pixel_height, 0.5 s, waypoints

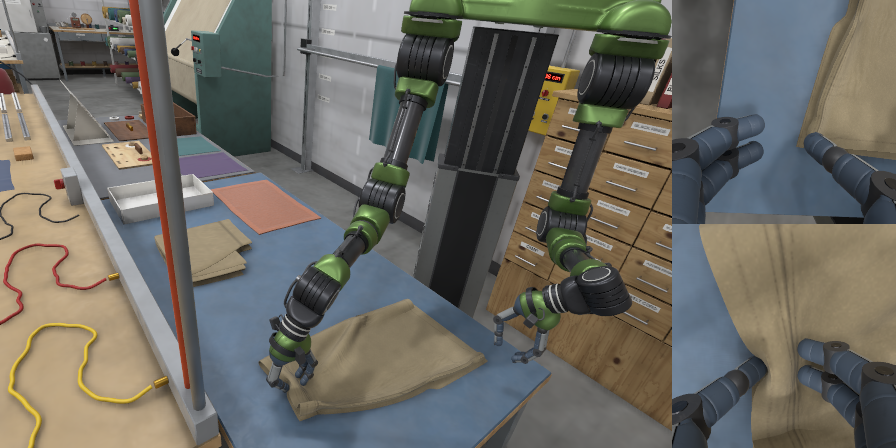R -32 717 594, 9 99 7, 79 -11 61, 23, tips 0 -22 146, 12 19 147, -12 18 147. L 447 630 645, -27 96 -4, -68 -16 71, 30, tips 0 24 145, 12 -23 146, -12 -23 146. Base. Camera 737, 4 47 88, 100 -8 0

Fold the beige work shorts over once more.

R296378017501500500477t500510500i500490500m500490500 L508347107500500500499t500500500i500499500m500499500 B500500500
